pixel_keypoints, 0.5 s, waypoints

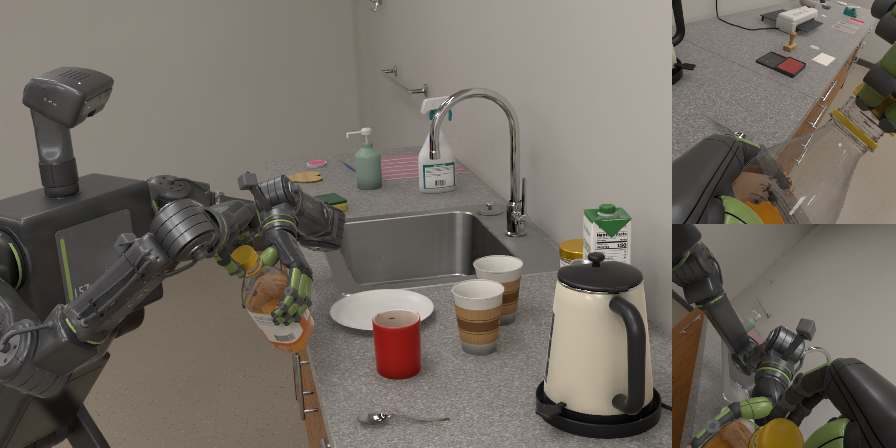R -144 50 1379, 32 61 72, 3 -77 64, 34, tips 15 22 124, 24 70 125, 6 72 125, -10 43 56, -22 41 51. L -116 132 1461, -45 85 -29, -78 -21 59, 49, tips 14 -14 124, 21 -80 125, 4 -76 130, -13 -81 122, -27 -86 110. Camera 696, -7 -95 -29

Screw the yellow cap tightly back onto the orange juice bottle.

R372478503405567506407537499t502517496i499492497m500494499r500500500l501499501 L460524499415613496439626502t506448479i500529493m501533487r500507499l500500500
